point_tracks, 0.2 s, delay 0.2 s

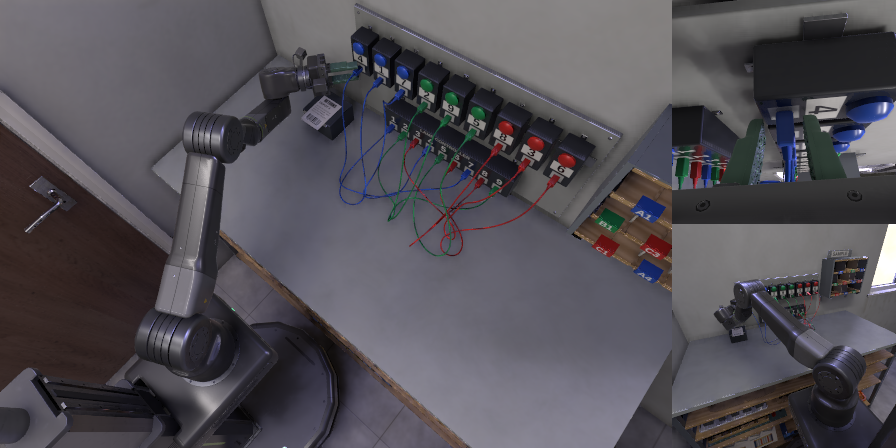R 49 -418 1186, 99 -11 -8, -12 -42 -90, 30. Base. Camera 1145, -12 -43 -90
0: (309.7, 76.2, 1.196)
1: (353.7, 76.8, 1.209)
2: (352.1, 63.4, 1.164)
base: (0.000, 0.000, 0.000)

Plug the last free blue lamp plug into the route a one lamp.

0: (299.3, 77.4, 1.199)
1: (343.6, 80.2, 1.219)
2: (340.9, 62.2, 1.159)
